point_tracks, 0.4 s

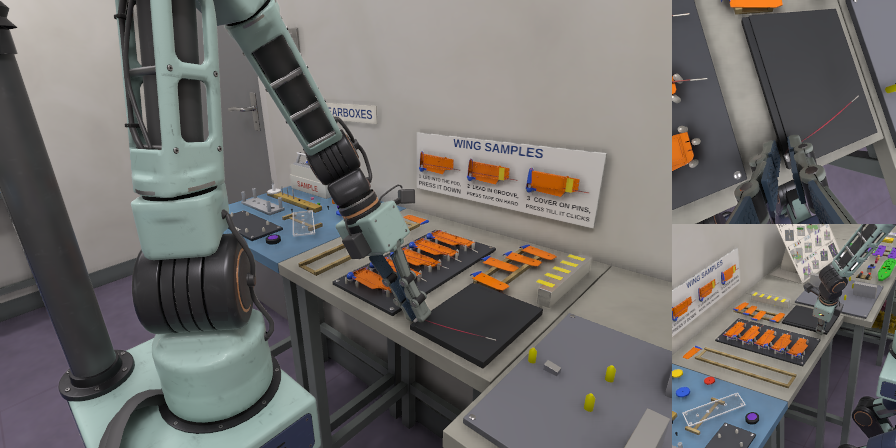R 129 138 697, 48 85 20, 54 -11 -83, 13. Base. Camera 423, -7 -92 -38
0: (380.0, 245.2, 0.673)
1: (406.6, 306.0, 0.711)
2: (420.5, 307.1, 0.683)
base: (0.000, 0.000, 0.000)

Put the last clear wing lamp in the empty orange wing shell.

0: (380.1, 245.2, 0.673)
1: (409.2, 306.2, 0.705)
2: (417.7, 306.8, 0.688)
